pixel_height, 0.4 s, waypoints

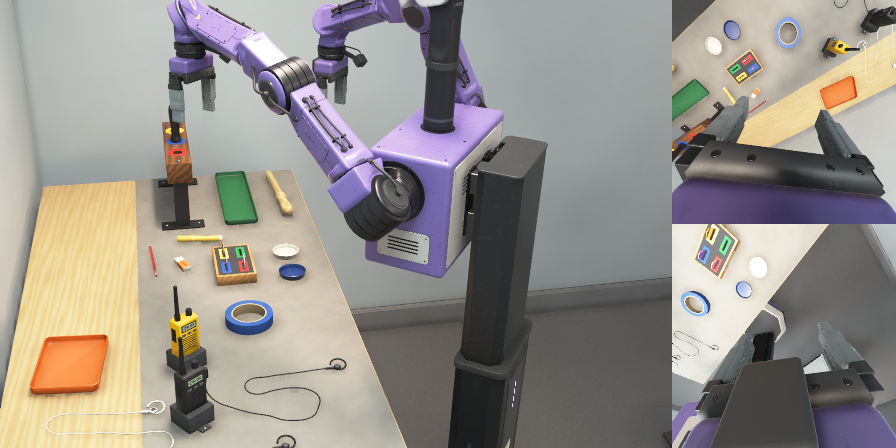R -1 750 2134, 0 100 0, 45 0 89, 94. L -300 670 1852, 0 100 -5, -51 -4 -86, 94. Base. Camera 1161, 1 45 89, 100 -2 0

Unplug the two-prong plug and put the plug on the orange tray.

R330104411 L201148428476531495486 B500500500
